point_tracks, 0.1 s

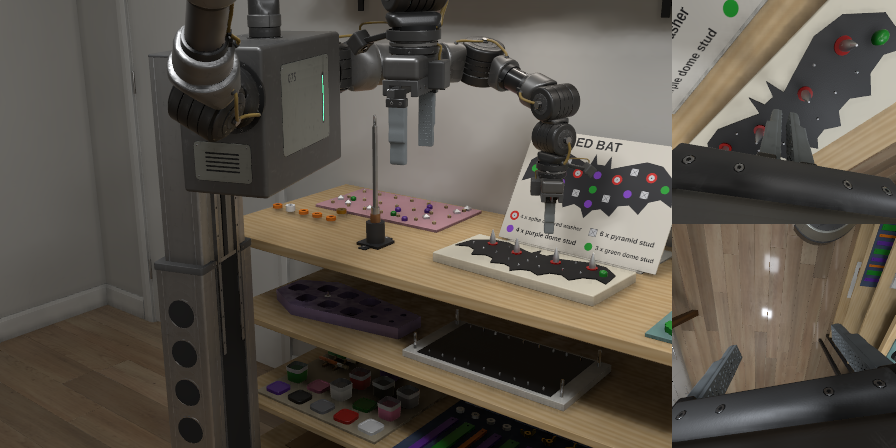R 102 -104 1113, 2 96 29, 38 -28 88, 110. L 485 7 1912, 2 96 29, -18 29 -94, 8. Base. Camera 679, -2 -96 -29
0: (412.7, 52.9, 1.078)
1: (396.4, 155.0, 1.056)
2: (426.0, 135.6, 1.170)
10: (550.7, 175.0, 1.876)
11: (548.2, 228.1, 1.898)
12: (547.6, 224.5, 1.925)
base: (0.000, 0.000, 0.000)

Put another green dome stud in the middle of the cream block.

0: (412.5, 52.8, 1.078)
1: (396.3, 154.8, 1.056)
2: (426.0, 135.6, 1.170)
10: (531.1, 170.9, 1.919)
11: (528.6, 222.9, 1.941)
12: (528.8, 219.3, 1.968)
